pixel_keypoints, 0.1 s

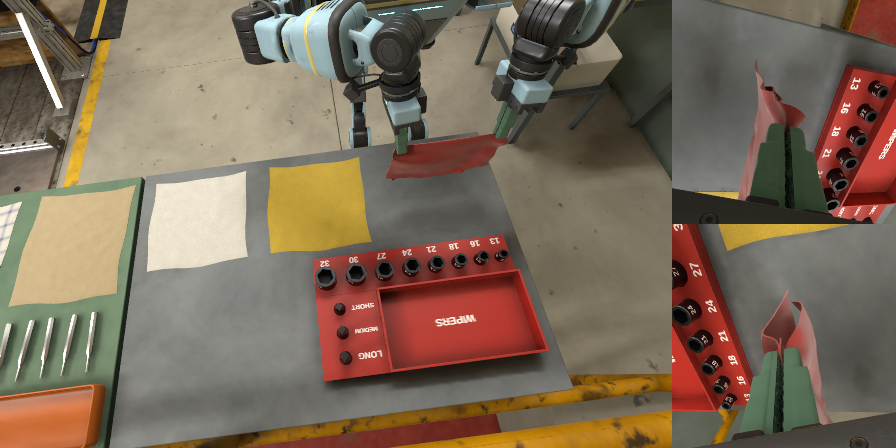R 133 -159 689, 17 61 78, -11 -77 62, 3. L 338 -190 690, 1 64 77, 11 76 -64, 2. Base. Camera 775, -6 -41 -91

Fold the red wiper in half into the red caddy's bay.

R562303500565389497562376503 L687274500666366497661354503
